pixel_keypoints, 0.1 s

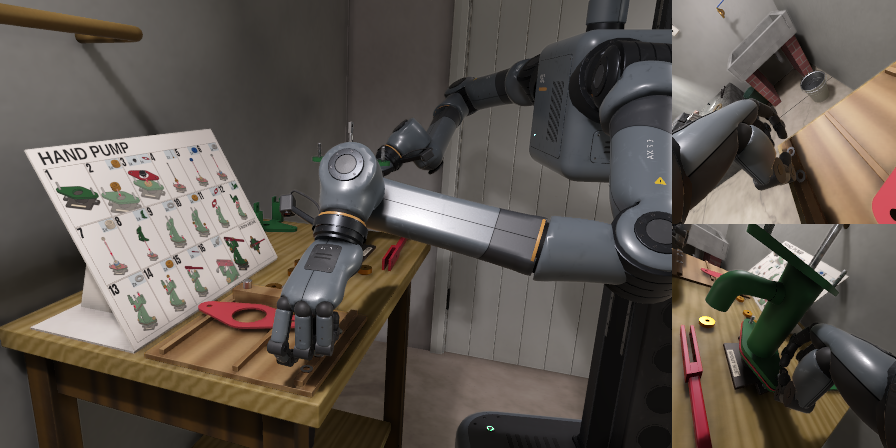R 50 -22 1107, -18 98 6, -89 -14 -44, 2, tips 17 32 107, 25 57 109, 6 45 63, -14 42 56. L -34 154 582, -1 96 26, 35 -24 90, 10, tips 17 -27 108, 26 -65 109, 6 -44 75, -13 -40 67. Base. Camera 326, 1 -97 -26

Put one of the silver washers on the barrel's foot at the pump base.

R531405499525486498518484501t501505498i500494497m500500500r500500500 L469550500t500500499i500500500m500500499r500500500 B500500500
